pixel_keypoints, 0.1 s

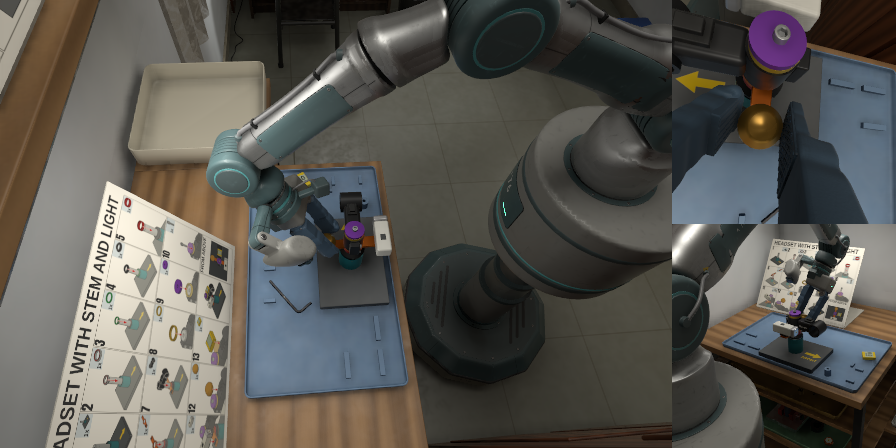R -14 44 752, 53 53 66, -8 80 -59, 34. Camera 801, 3 -48 -88

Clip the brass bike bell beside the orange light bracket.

R454480500493519496491548504
